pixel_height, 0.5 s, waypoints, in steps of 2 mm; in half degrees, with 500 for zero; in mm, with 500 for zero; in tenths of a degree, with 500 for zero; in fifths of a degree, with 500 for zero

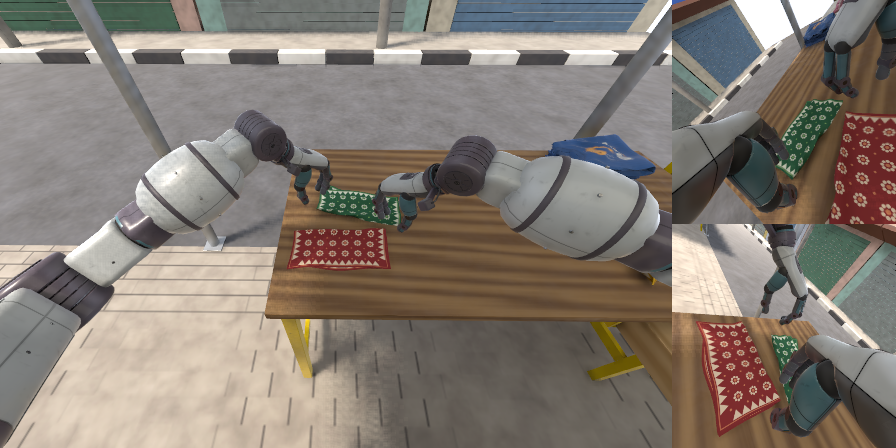R 148 506 472, 1 100 0, -63 0 78, 44, tips 22 26 153, 30 89 154, 6 91 154. L -65 506 573, -1 100 1, -68 0 -73, 43, tips 21 -26 153, 30 -89 154, 6 -90 154. Base. Head 0 48. Camera 1416, 0 74 67, 100 0 0

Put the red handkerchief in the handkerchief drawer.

R377230453498461501485t500513498i500491499m500495499 L317199454500535500495t500499500i500501500m500502500 B500500500 E499500
